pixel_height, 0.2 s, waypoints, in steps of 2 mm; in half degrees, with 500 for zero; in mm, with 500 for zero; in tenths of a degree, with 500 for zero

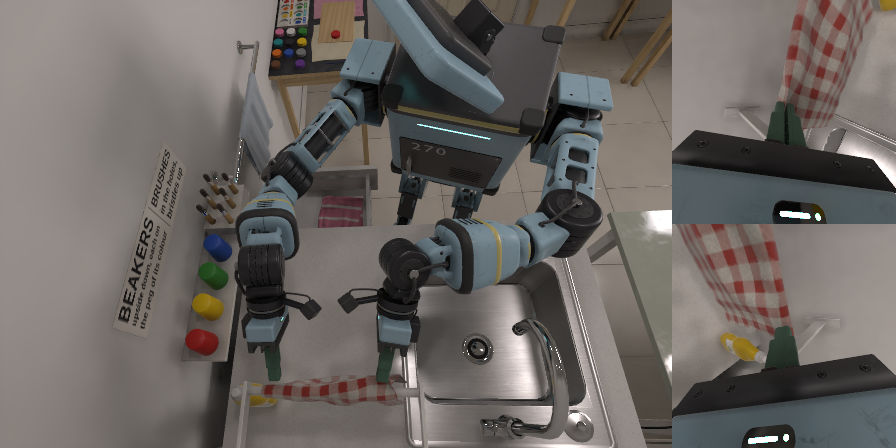R -193 721 65, 0 63 -77, 0 -77 -63, 0. L 3 720 62, -20 63 -75, 0 76 65, 2. Base. Camera 1975, -10 89 45, 99 11 0

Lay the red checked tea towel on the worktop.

R274372627500500500500 L382372628500500500502 B500500500
